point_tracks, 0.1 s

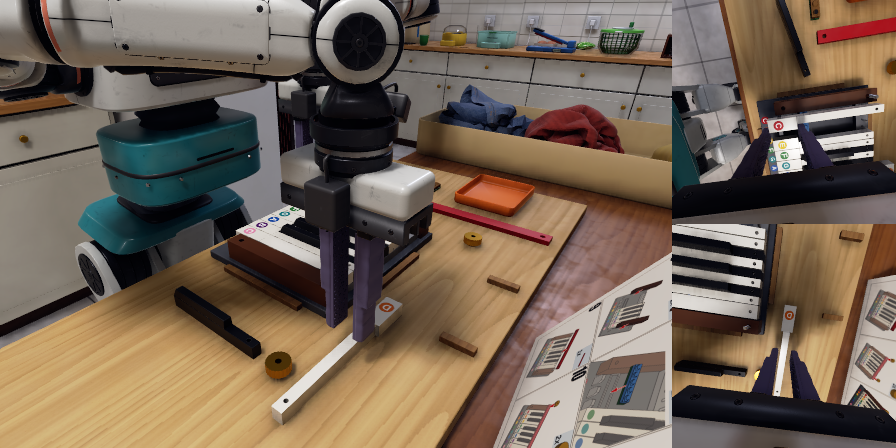R 14 95 420, 0 89 47, 78 29 -55, 22. L -25 -60 689, 0 88 47, 78 29 -55, 49. Base. Camera 1145, 0 -89 -46
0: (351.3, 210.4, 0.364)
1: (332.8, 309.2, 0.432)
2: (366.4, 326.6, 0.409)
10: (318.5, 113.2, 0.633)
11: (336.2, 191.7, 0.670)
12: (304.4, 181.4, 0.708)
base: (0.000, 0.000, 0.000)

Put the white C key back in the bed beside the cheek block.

0: (350.7, 212.0, 0.365)
1: (332.4, 310.4, 0.432)
2: (365.9, 327.9, 0.409)
10: (318.5, 113.5, 0.633)
11: (334.7, 191.5, 0.672)
12: (305.7, 182.2, 0.707)
